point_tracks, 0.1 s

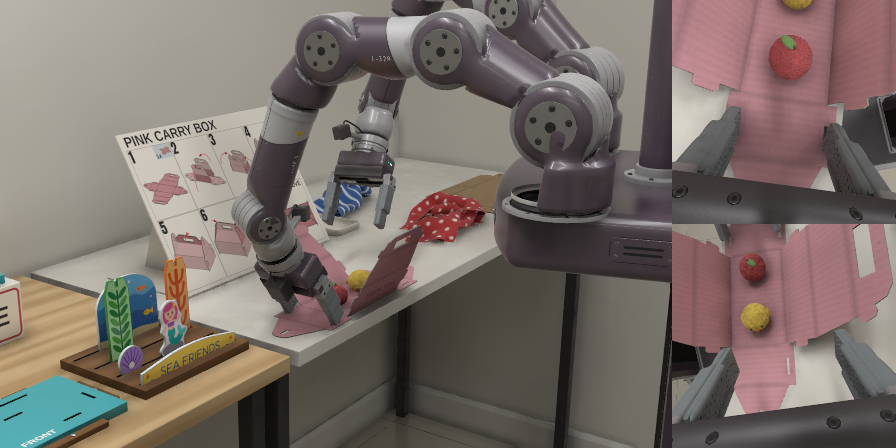R 32 -10 1698, -21 94 -27, -88 -7 46, 92. L -38 134 1514, 32 65 68, 83 16 -54, 80. Base. Camera 561, 0 -96 -27
0: (366.4, 155.9, 1.730)
1: (381.2, 219.7, 1.672)
2: (325.4, 215.7, 1.724)
10: (283.9, 260.1, 1.432)
11: (336.9, 313.7, 1.487)
12: (286.0, 300.9, 1.541)
base: (0.000, 0.000, 0.000)

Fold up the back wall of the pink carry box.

0: (359.7, 174.1, 1.764)
1: (375.2, 236.7, 1.705)
2: (319.6, 232.9, 1.753)
10: (285.5, 264.5, 1.435)
11: (338.2, 317.9, 1.491)
12: (286.9, 305.2, 1.544)
